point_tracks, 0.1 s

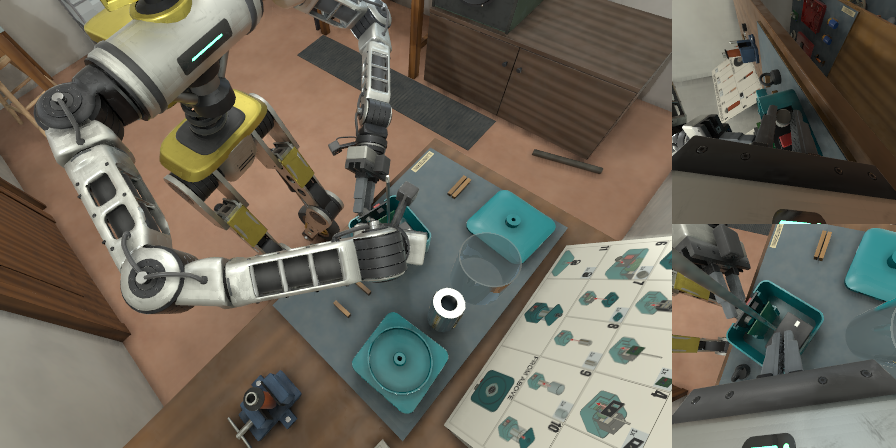R 110 23 658, 26 -8 96, 96 15 -24, 4. L 56 -33 763, -14 99 -9, 55 15 82, 21. Base. Camera 707, -14 -47 -87
0: (386.8, 243.9, 0.542)
1: (387.9, 234.3, 0.661)
2: (400.8, 236.3, 0.655)
10: (368.8, 153.4, 0.773)
11: (365.7, 209.4, 0.779)
12: (356.5, 205.8, 0.746)
base: (0.000, 0.000, 0.000)

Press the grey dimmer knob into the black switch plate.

0: (387.0, 246.9, 0.553)
1: (386.7, 237.3, 0.672)
2: (401.0, 239.7, 0.666)
10: (369.8, 154.9, 0.772)
11: (364.4, 210.1, 0.770)
12: (359.9, 208.4, 0.753)
